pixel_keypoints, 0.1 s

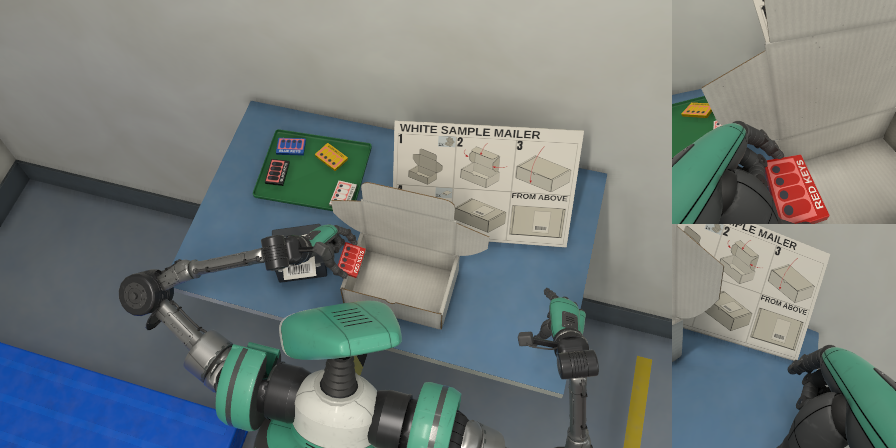R 441 199 1709, -15 19 97, 30 -93 23, 72, tips 15 -12 123, 15 106 124, 6 44 74, -10 40 66, -21 39 60. L 27 77 1825, 58 54 61, -30 84 -45, 48, tips 17 -4 124, 15 -89 125, 6 -45 63, -10 -43 56, -22 -42 51. Base. Camera 1716, -10 -51 -85

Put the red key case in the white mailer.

R727630500698665501708609500t500500500i500500500m500500500r500500500l500499500 L503521505530577506536548502t500490500i501510500m500500500r500500500l501501501 B500500500
